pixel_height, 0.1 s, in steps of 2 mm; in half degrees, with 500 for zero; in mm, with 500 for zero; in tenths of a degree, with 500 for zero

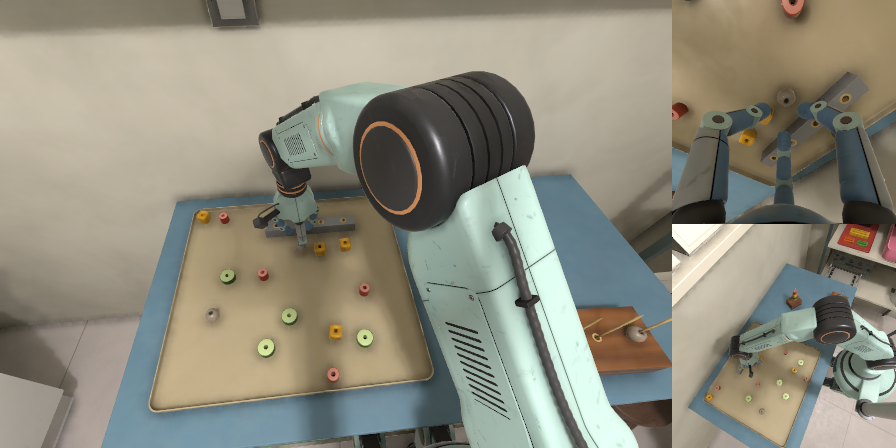R -87 585 434, 0 100 0, -27 0 96, 36, tips 0 -26 147, 22 13 147, -23 13 147. Base. Camera 1469, 0 79 62, 100 0 0

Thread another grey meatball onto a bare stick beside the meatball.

R298233439500500500501t500500500i500500500m500500500 B500500500
